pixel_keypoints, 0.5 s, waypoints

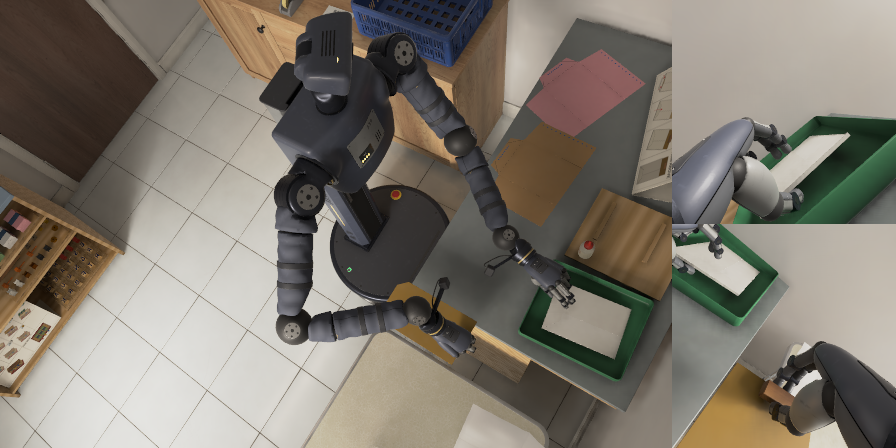R 344 320 1512, 26 35 90, 80 44 -40, 15, tips 15 30 124, 24 60 125, 6 60 125, -10 43 56, -22 42 50. L 619 206 1524, 61 68 41, -34 -25 91, 46, tips 15 -16 124, 24 -77 125, 6 -78 125, -10 -41 67, -21 -39 60. Base. Camera 2454, -25 -35 -90

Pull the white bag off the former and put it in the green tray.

R621660500619668498627674502t501519494i499493498m499492497r500500500l501499500 L700560474713597473728608477t500500500i500499500m500500500r500500500l500500500 B500500500
